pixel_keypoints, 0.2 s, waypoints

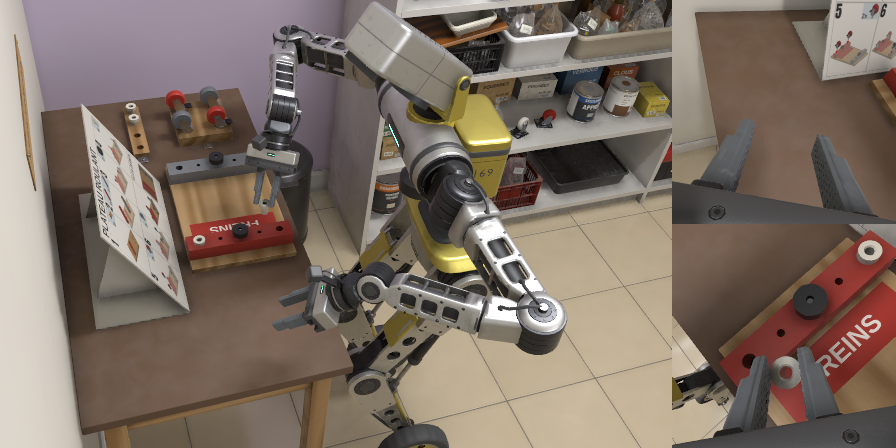R -162 -54 1823, -20 97 16, -97 -22 10, 24. L -100 170 1538, -83 31 47, 15 -68 71, 50. Base. Camera 2169, 8 -71 -70

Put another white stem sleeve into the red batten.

R447397490445476491436475489 L498606500 B500500500
